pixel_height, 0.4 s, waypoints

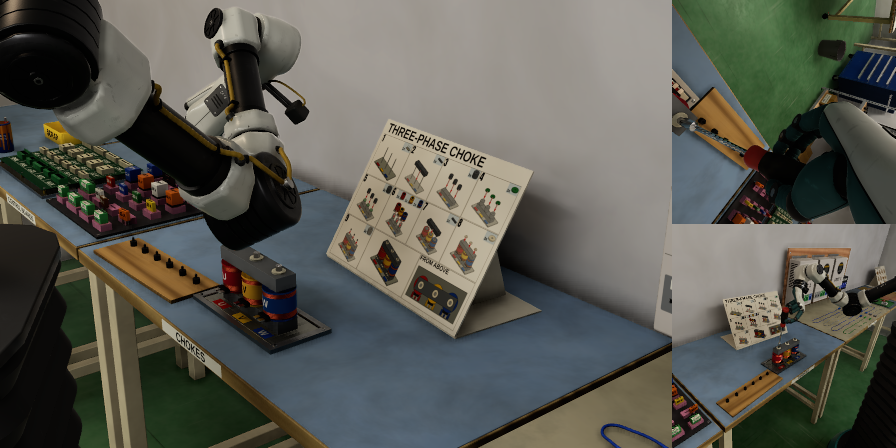R -194 386 1373, -10 67 74, -83 36 -44, 23, tips 15 31 124, 23 70 125, 7 69 125, -10 43 56, -22 42 51. Base. Camera 663, 0 35 94, 100 1 0

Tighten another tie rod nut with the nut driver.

R218148275506533501485t502524491i499489497m499484493r500500500l501499501 B500500500
